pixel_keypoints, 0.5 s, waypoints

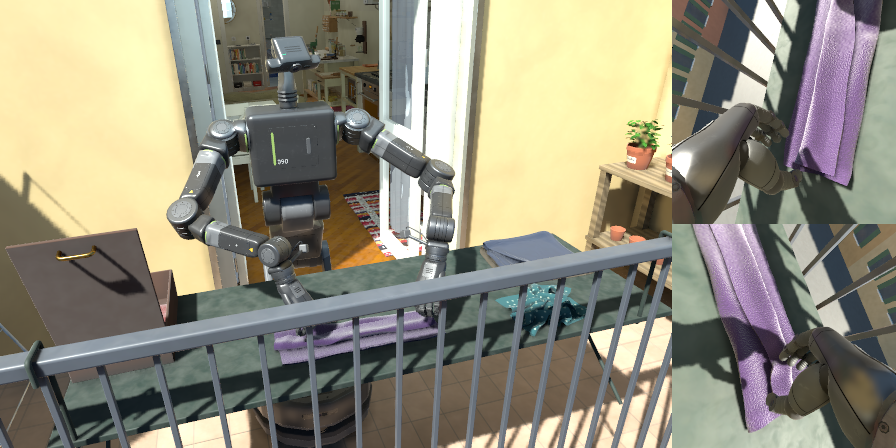R -104 275 1338, -16 83 54, 77 45 -46, 49, tips 15 15 124, 21 79 125, 4 79 125, -12 79 122, -27 81 109. L 260 227 1358, 20 79 57, 51 -58 63, 49, tips 15 -15 125, 21 -79 126, 4 -79 126, -13 -79 122, -28 -81 109. Base. Camera 1623, -4 -91 -42

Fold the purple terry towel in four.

R464585499451633484470643494t500500500i500501500m500500500r500500500l500500500 L588566509600611490586626500t500499500i500500500m500500500r500500501l500500500 B500500500
